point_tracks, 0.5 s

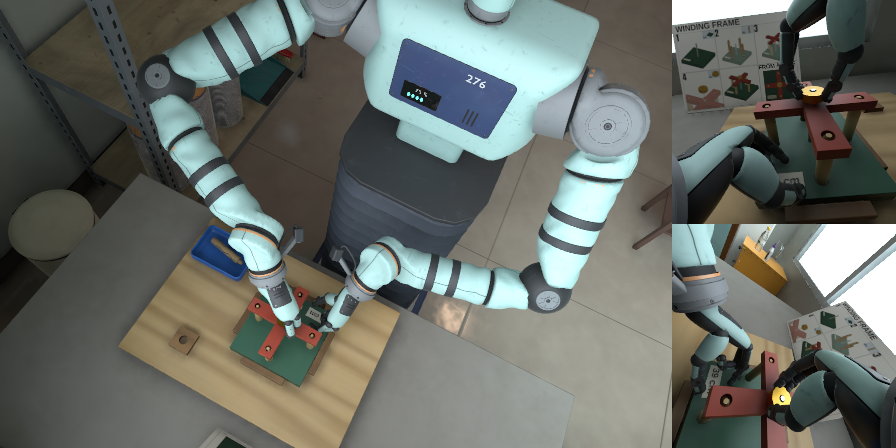R -92 175 918, -8 46 89, 42 82 -38, 20, tips 10 23 104, 19 53 104, 4 58 105. L -44 187 1005, -64 19 74, 14 -93 35, 18, tips 13 -18 104, 13 -61 105, 5 -37 63. Base. Camera 1041, 10 -46 -88
0: (285.6, 294.9, 0.812)
1: (282.0, 306.3, 0.926)
2: (290.1, 325.1, 0.911)
3: (0.010, 0.023, 0.104)
4: (0.019, 0.053, 0.104)
5: (0.004, 0.058, 0.105)
10: (352.3, 310.4, 0.916)
11: (315.0, 304.4, 1.012)
12: (312.1, 322.9, 0.998)
13: (0.013, -0.018, 0.104)
14: (0.013, -0.061, 0.105)
15: (0.005, -0.037, 0.063)
base: (0.000, 0.000, 0.000)

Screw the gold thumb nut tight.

0: (283.8, 296.2, 0.811)
1: (277.9, 307.0, 0.925)
2: (288.8, 326.8, 0.910)
3: (0.009, 0.021, 0.104)
4: (0.018, 0.054, 0.105)
5: (0.004, 0.060, 0.105)
10: (351.8, 311.3, 0.918)
11: (314.9, 304.9, 1.015)
12: (312.1, 323.6, 1.001)
14: (0.012, -0.062, 0.105)
